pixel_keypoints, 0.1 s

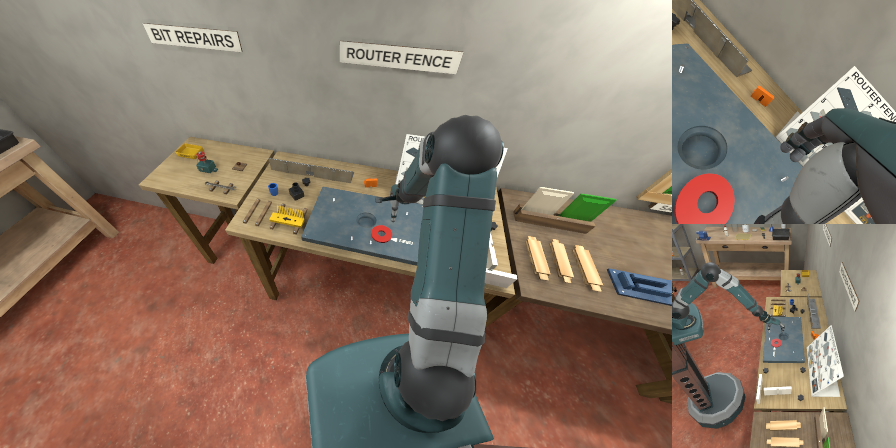R 212 -58 970, 0 62 78, 14 -78 62, 83, tips 15 -2 125, 21 96 126, 4 95 126. Base. Camera 925, 0 -63 -78

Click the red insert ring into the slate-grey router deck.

R557452544552503537551469542t500490498i500508499m500511500 B500500500
